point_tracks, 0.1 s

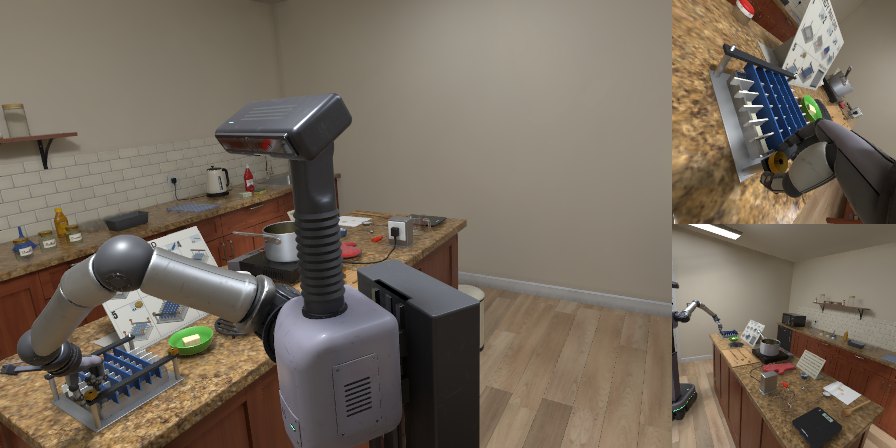R -531 366 994, 9 96 28, 13 -29 95, 22, tips 13 15 104, 12 63 105, 6 37 62, -8 34 55. Base. Camera 657, -8 -96 -26
0: (75.1, 343.5, 0.961)
1: (82.6, 398.9, 0.974)
2: (94.9, 386.6, 1.014)
3: (0.013, 0.015, 0.104)
4: (0.012, 0.063, 0.105)
5: (0.006, 0.037, 0.062)
6: (-0.008, 0.034, 0.055)
base: (0.000, 0.000, 0.000)

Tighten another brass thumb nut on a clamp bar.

0: (75.4, 343.0, 0.959)
1: (87.3, 397.6, 0.975)
2: (90.4, 386.3, 1.013)
5: (0.006, 0.036, 0.062)
